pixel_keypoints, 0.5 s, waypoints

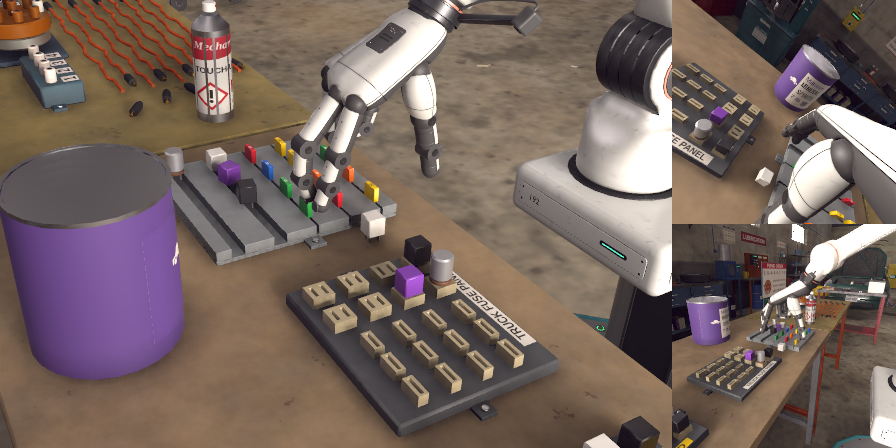R 47 -56 985, -3 85 52, -87 23 -43, 136, tips 22 -14 176, 36 148 177, 7 149 178, -14 57 94, -30 56 84. Base. Camera 532, 2 -85 -52

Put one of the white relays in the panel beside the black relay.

R544294502577419493497450512t500526501i498477501m502476500r500500500l500500499 B500500500
